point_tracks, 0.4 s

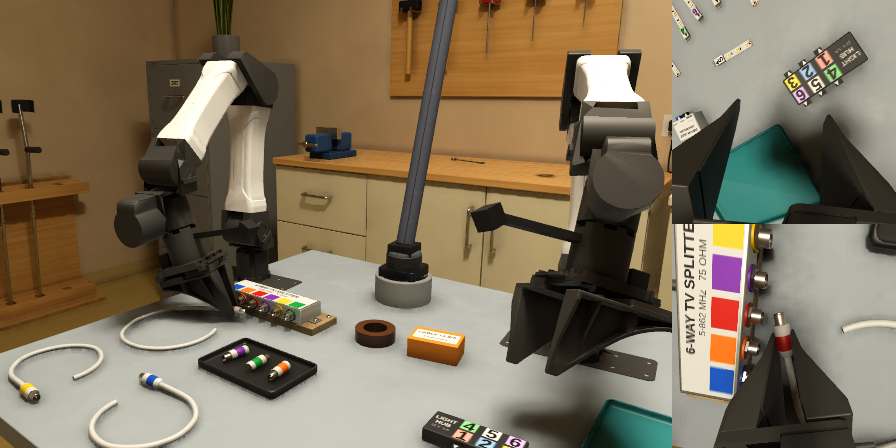R -168 132 889, 31 94 13, -31 23 -92, 13. L 192 129 539, -29 95 -15, -15 11 98, 75. Camera 354, 0 -97 -23
0: (205.3, 235.3, 0.873)
1: (235.6, 301.8, 0.904)
2: (225.7, 309.3, 0.873)
10: (559.9, 238.6, 0.557)
11: (509.6, 350.2, 0.585)
12: (558.4, 362.3, 0.492)

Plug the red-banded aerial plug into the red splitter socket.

0: (193.7, 198.8, 0.850)
1: (225.7, 269.0, 0.873)
2: (219.3, 273.1, 0.846)
